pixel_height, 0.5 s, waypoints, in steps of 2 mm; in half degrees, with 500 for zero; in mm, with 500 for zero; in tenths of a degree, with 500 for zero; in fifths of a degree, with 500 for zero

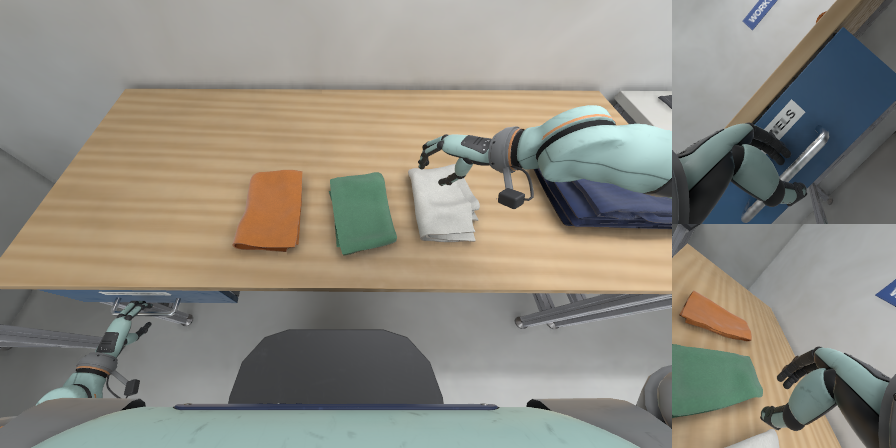R 190 362 326, -18 97 18, -69 -25 68, 35, tips 13 15 104, 18 63 105, 4 63 105. L -482 660 111, 1 83 55, -1 55 -83, 35, tips 12 -15 104, 18 -63 105, 4 -63 105. Base. Head 0 53. Camera 1352, 0 87 50, 100 0 0

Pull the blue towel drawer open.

R433171495500500500499t500500500i500500500m500500500 L150313340500500500501t500500500i500499500m500500500 B500500500
